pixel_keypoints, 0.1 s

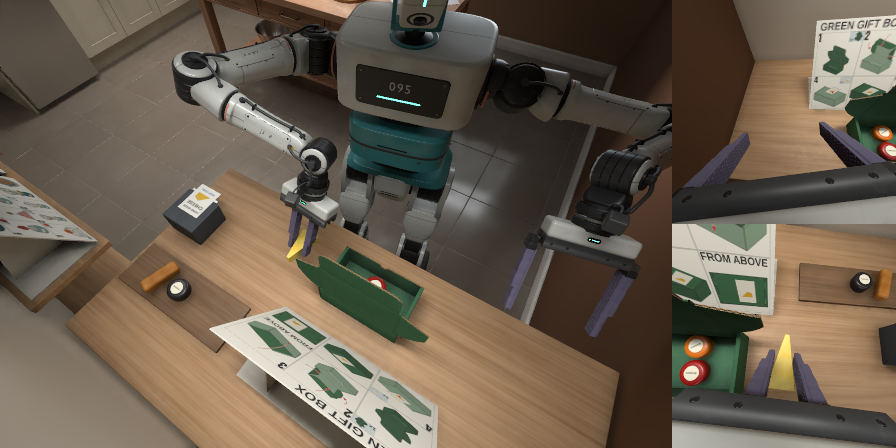R -91 56 842, -22 74 63, -79 -52 33, 33. L 381 160 601, -21 92 33, -93 -29 22, 128. Base. Camera 850, -3 -54 -84

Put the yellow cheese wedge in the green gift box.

R495486485493548487478533485 L741542500668611500757654500
